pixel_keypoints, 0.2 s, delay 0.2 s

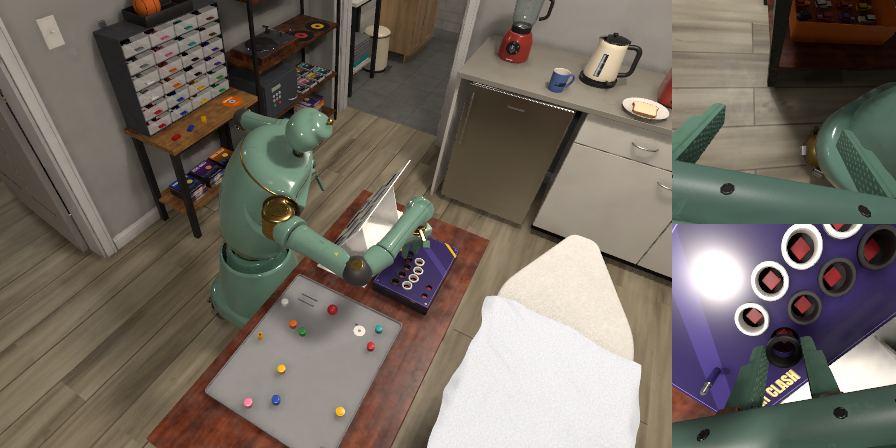R 258 100 1502, -2 71 71, -89 30 -33, 33. L -108 -145 2079, 43 87 23, -71 49 -51, 110. Base. Camera 1930, 3 -71 -71

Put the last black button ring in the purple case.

R577510507575544503569547510 B500500500
